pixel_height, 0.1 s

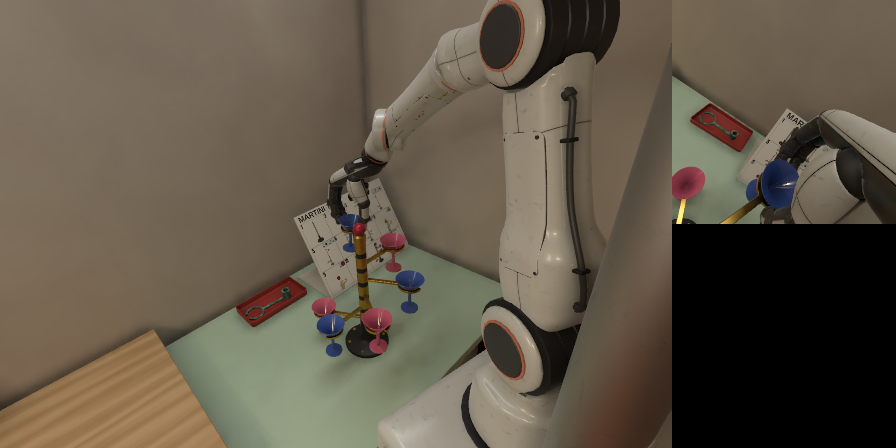R -1 456 852, 0 100 -1, -64 1 76, 59, tips 21 24 177, 34 104 179, 8 106 178, -14 57 90, -30 56 81. Base. Camera 790, -4 48 88, 100 9 0

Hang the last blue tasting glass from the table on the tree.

R350219333500500500497t501500500i501499500m500499500r500500500l500500500 B500500500
